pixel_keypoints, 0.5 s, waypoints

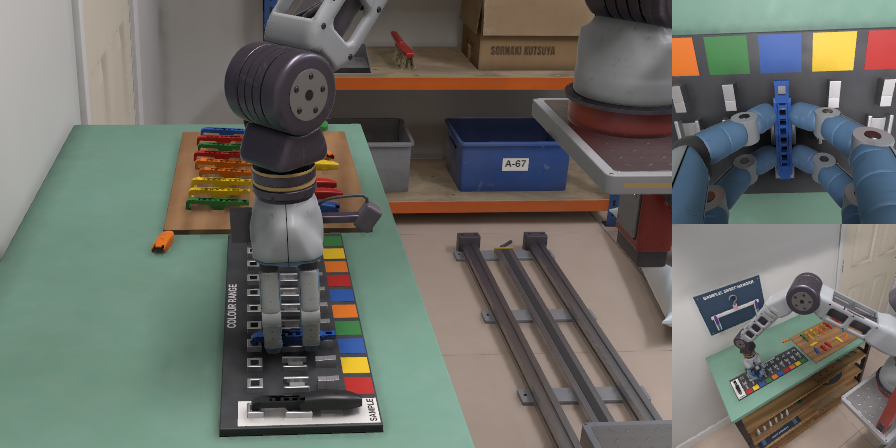R -44 108 1008, 2 92 39, 7 39 -92, 8, tips 18 -12 146, 18 11 146, -18 12 146, -18 -12 146. Base. Camera 511, 2 -92 -38

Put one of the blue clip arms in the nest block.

R451495500454647503455672497t500496500i500504500m500503500r500496500 B500501500
